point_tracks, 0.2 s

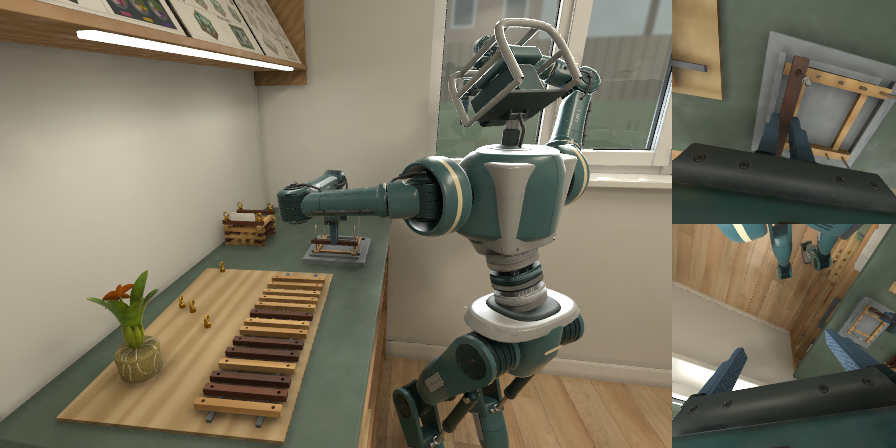R 449 -330 1176, 2 94 34, -89 17 -43, 110. L -5 55 1253, 1 94 33, 18 -33 93, 15. Base. Camera 550, -2 -94 -34
0: (480.9, 78.5, 1.135)
1: (491.0, 118.0, 1.204)
2: (461.4, 120.0, 1.148)
10: (333.1, 205.4, 1.213)
11: (334.5, 237.5, 1.269)
12: (332.6, 241.3, 1.236)
base: (0.000, 0.000, 0.000)

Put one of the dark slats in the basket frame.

0: (481.0, 78.4, 1.135)
1: (491.1, 118.0, 1.204)
2: (461.4, 120.0, 1.148)
10: (333.5, 211.7, 1.219)
11: (334.4, 244.2, 1.269)
12: (333.3, 246.5, 1.250)
